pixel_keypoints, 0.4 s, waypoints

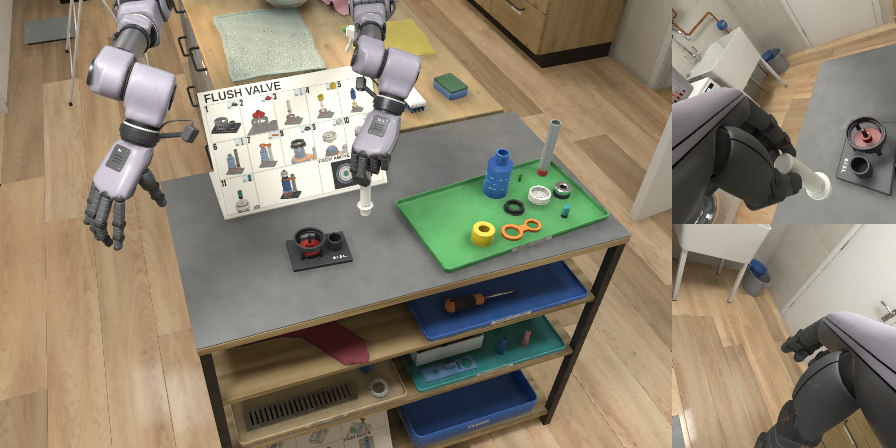R -337 -6 1115, 0 73 69, -52 59 -62, 96, tips 15 -12 123, 26 105 124, 5 106 125, -16 106 122, -40 102 103. L 62 -101 1353, 0 75 67, 49 -58 65, 14, tips 16 -33 124, 22 -63 125, 5 -61 124, -12 -43 55, -28 -40 51. Base. Camera 1916, 0 -73 -68

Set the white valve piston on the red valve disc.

R287411500326465500278524500t500500500i500500500r500500500 L483377505486445500478448512t503481494i499511496m500506497r500501501l500501500 B500500500
